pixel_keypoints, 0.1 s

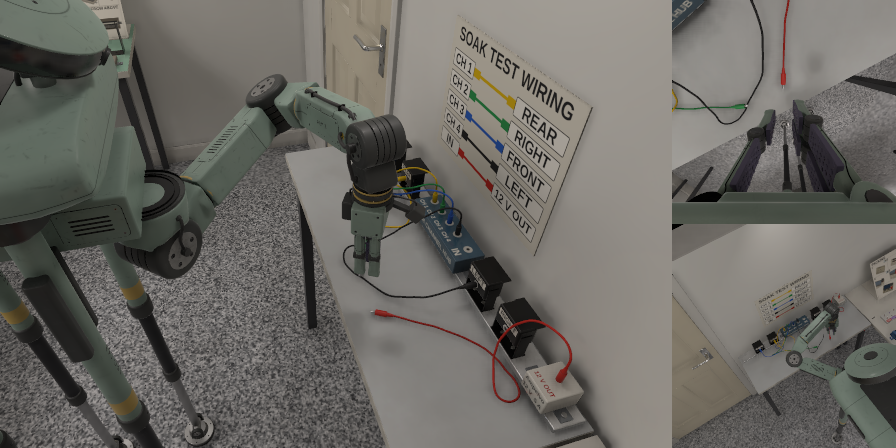R 59 65 840, 1 75 66, -25 64 -73, 22. Base. Camera 756, -1 -75 -66

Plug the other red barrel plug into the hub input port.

R535478501535542502530566502 B500500500
